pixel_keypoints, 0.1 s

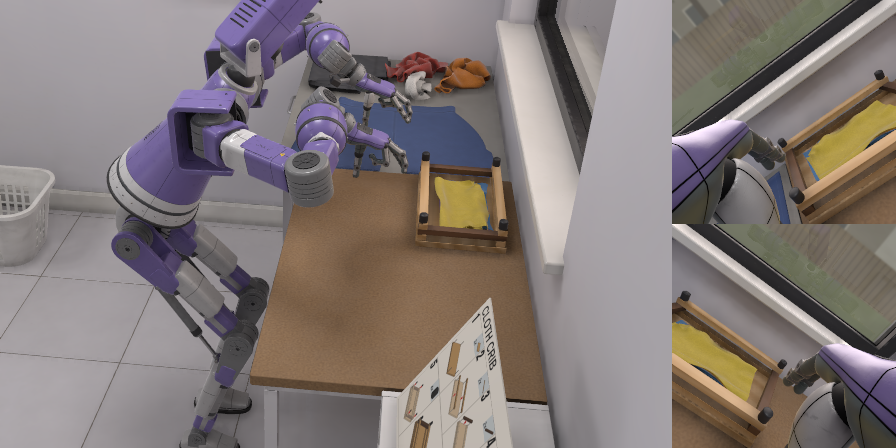R 106 -131 2122, 20 84 50, 97 -12 -19, 96, tips 15 -12 123, 24 106 124, 6 106 125, -10 40 66. L 136 -279 2357, 20 84 50, -97 12 19, 96, tips 15 12 123, 24 -105 124, 7 -106 125, -10 -40 66. Base. Camera 1209, 3 -85 -53

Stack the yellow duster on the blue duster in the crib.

done
